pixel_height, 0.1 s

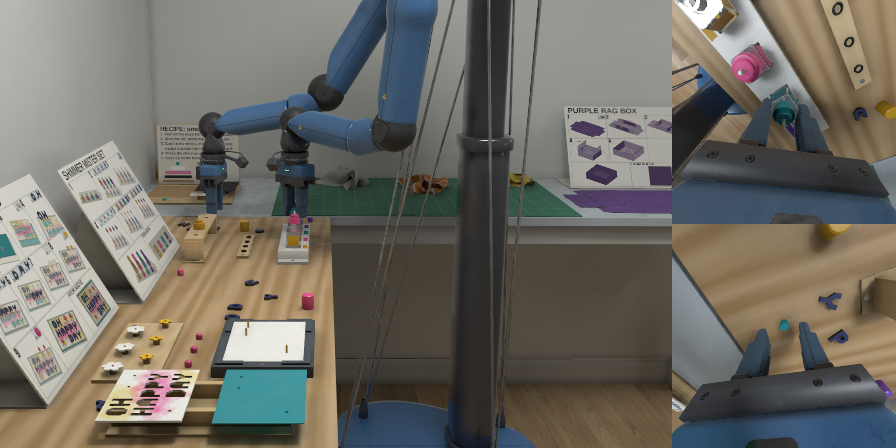R -330 490 2218, 0 100 0, -16 0 -99, 40. L -98 453 2003, 0 100 0, -72 0 70, 33. Base. Camera 536, 0 23 97, 100 -1 0

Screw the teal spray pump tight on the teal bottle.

L294211083500500500485 B500500500
